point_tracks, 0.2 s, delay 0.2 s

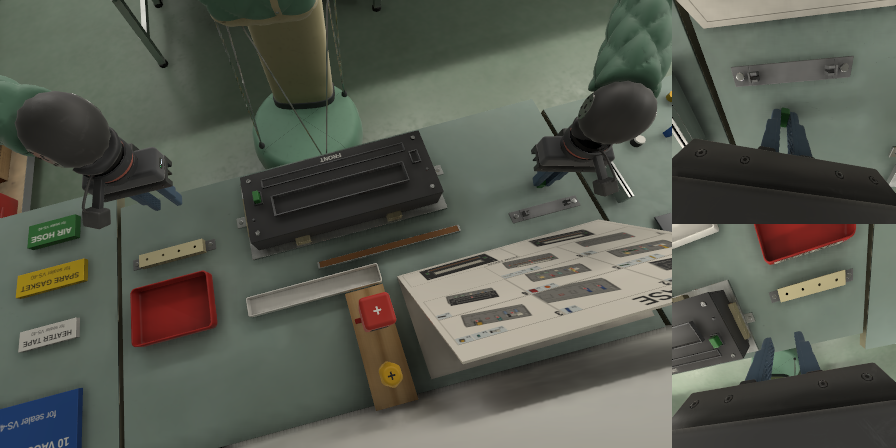R -307 -42 592, 9 34 94, -97 23 1, 30. L 428 -92 680, 8 34 94, -99 -3 10, 11. Camera 665, -8 -34 -94
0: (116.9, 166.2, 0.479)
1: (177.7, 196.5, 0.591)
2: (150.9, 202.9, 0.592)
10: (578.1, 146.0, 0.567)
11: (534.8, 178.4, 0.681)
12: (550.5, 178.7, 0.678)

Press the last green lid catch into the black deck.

0: (116.6, 166.0, 0.479)
1: (177.5, 196.3, 0.591)
2: (150.7, 202.7, 0.592)
10: (563.9, 124.0, 0.522)
11: (522.9, 163.1, 0.635)
12: (533.7, 162.6, 0.634)
